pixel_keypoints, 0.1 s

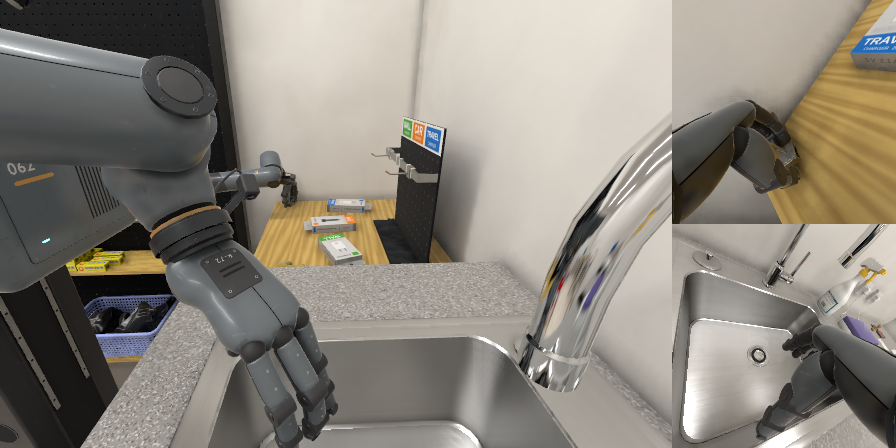R -61 144 288, 0 92 40, 79 24 -56, 96, tips 17 -13 122, 29 106 123, 6 107 125, -18 107 121. L -198 -94 1269, -6 88 48, -33 44 -84, 37, tips 17 -20 123, 26 -73 125, 6 -73 124, -15 -74 121. Base. Camera 440, 0 -92 -40

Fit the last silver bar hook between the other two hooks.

R423561504400679503482774503 L452425500450468504455463496t500496500i500504500m500503500r500505500 B500500500
